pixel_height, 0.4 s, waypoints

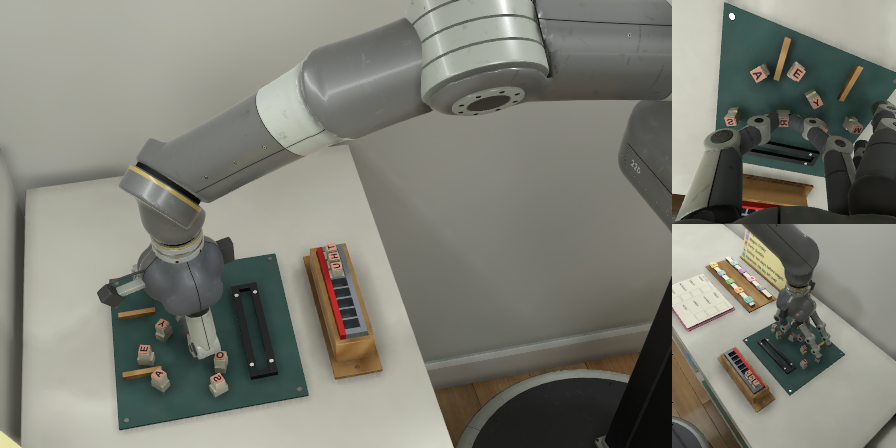R -180 961 731, -1 100 3, -46 -4 89, 9, tips 0 -18 175, 30 115 164, 0 14 177, -30 115 165. Camera 1001, 0 72 70, 100 -1 0

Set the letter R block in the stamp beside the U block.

R203301096500521500491t500510497i500487509m500484493r500487509
